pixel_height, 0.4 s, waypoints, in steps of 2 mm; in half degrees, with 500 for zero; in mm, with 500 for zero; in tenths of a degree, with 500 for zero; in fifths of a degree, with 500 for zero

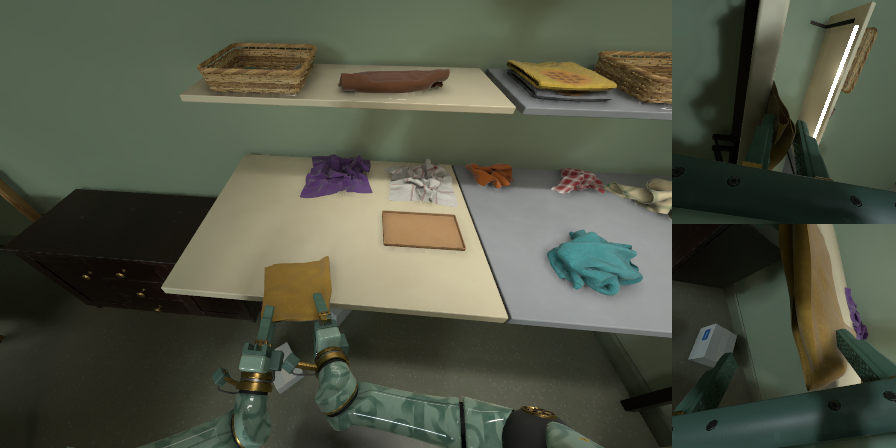R -46 631 289, -27 37 89, 5 -92 40, 110. L -150 576 274, 8 -18 98, -2 -98 -18, 22. Base. Head 6 46. Camera 1409, 0 72 70, 100 0 0

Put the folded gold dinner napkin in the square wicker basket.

R316317388498500500500 L270312416500500500495 B499500500
